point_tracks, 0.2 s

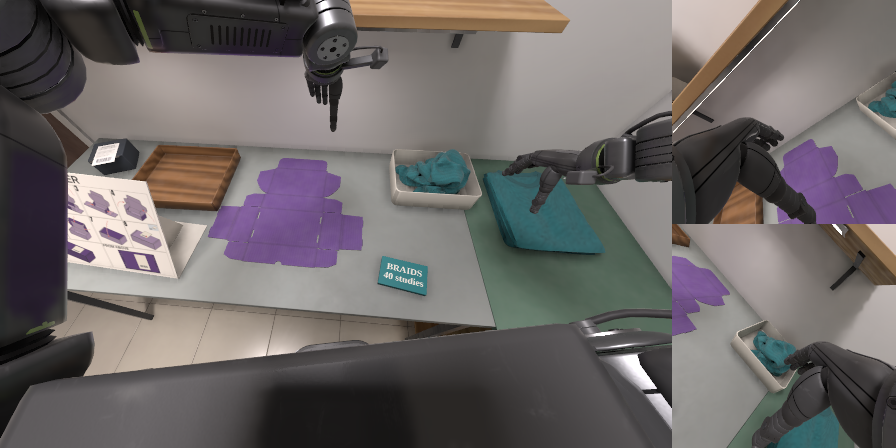R 377 -71 457, 0 54 84, -10 -84 54, 81, tips 13 -10 103, 18 89 104, 3 90 105, -11 90 102, -24 88 86. L -10 -237 476, 0 54 84, 10 84 -54, 81, tips 13 10 103, 18 -89 104, 3 -90 105, -11 -90 102, -24 -88 86. Base. Head -6 57. Camera 662, 0 -54 -84
0: (572.9, 137.4, 0.355)
1: (534.4, 207.9, 0.430)
2: (507.5, 170.5, 0.484)
3: (0.013, -0.010, 0.103)
4: (0.018, 0.089, 0.104)
5: (0.003, 0.090, 0.105)
6: (-0.011, 0.090, 0.102)
7: (-0.024, 0.088, 0.086)
10: (328.9, 42.4, 0.374)
11: (332.3, 125.6, 0.449)
12: (328.2, 98.4, 0.503)
13: (0.013, 0.010, 0.103)
14: (0.018, -0.089, 0.104)
15: (0.003, -0.090, 0.105)
16: (-0.011, -0.090, 0.102)
17: (-0.024, -0.088, 0.086)
base: (0.000, 0.000, 0.000)
head: (-0.098, 1.002)

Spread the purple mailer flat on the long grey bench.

0: (572.3, 140.2, 0.359)
1: (534.3, 209.3, 0.434)
2: (508.0, 171.8, 0.488)
10: (328.8, 42.3, 0.374)
11: (332.3, 125.5, 0.449)
12: (328.2, 98.3, 0.502)
